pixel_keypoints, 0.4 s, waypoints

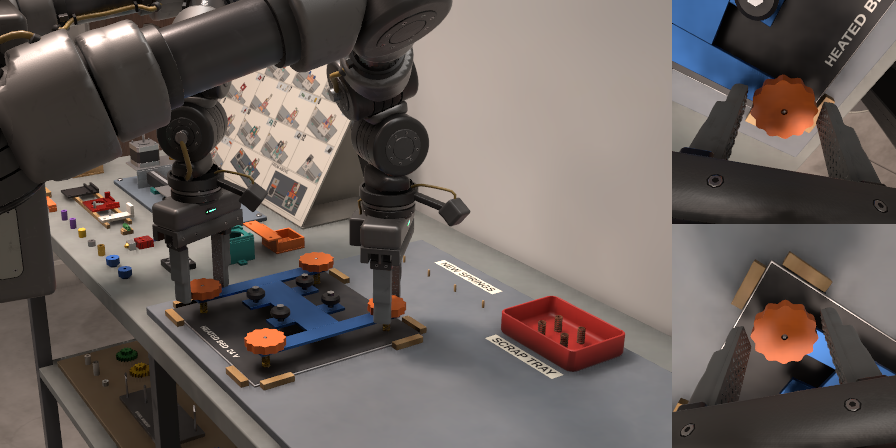R 63 97 1267, 1 93 36, -22 35 -91, 56. L -172 78 1318, 1 94 35, -65 27 -71, 55. Camera 1456, -1 -93 -36

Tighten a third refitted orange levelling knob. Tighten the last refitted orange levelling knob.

R551479500553601493545631506 L361457500351600505383578496
